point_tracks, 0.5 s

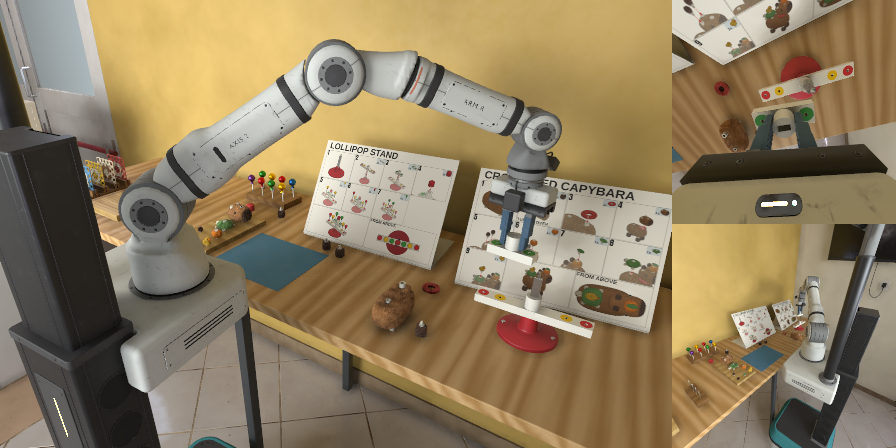R 356 33 907, 0 91 42, 69 31 -66, 29. Base. Camera 631, -1 -91 -43
0: (523.7, 182.6, 0.857)
1: (501.8, 235.4, 0.923)
2: (524.9, 243.4, 0.891)
base: (0.000, 0.000, 0.000)

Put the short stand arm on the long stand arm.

0: (557.7, 180.3, 0.831)
1: (540.4, 237.5, 0.887)
2: (551.2, 240.4, 0.875)
